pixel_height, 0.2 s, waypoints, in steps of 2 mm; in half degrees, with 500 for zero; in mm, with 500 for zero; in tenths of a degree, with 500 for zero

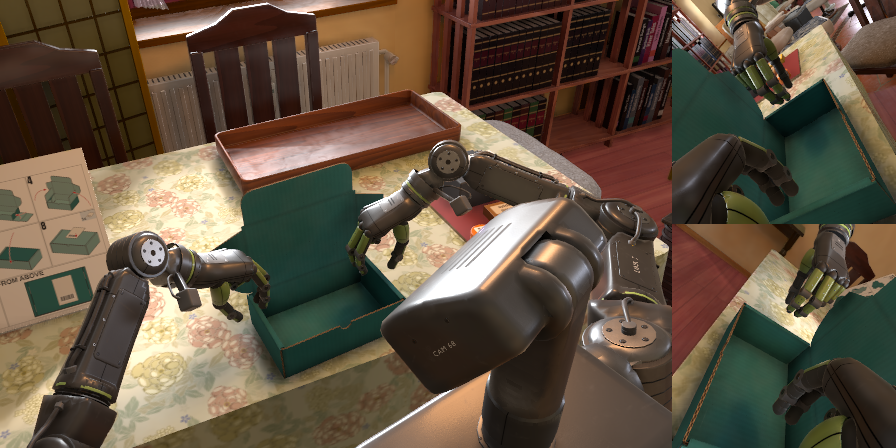R 43 685 827, -14 99 -4, -95 -15 -27, 40, tips 15 19 125, 23 75 125, 7 74 126, -10 40 66, -21 39 59. L -175 677 719, 16 98 13, -78 20 -59, 28, tips 15 -26 124, 24 -68 126, 7 -69 126, -10 -41 65, -21 -40 58. Base. Camera 1544, -3 58 81, 100 5 0

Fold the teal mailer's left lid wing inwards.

R370265430501520497500t500500500i501500501m500500500r500500500l501500500 L234304438501482499499t500499500i500500500m500500500r500501500l501500502 B500500500
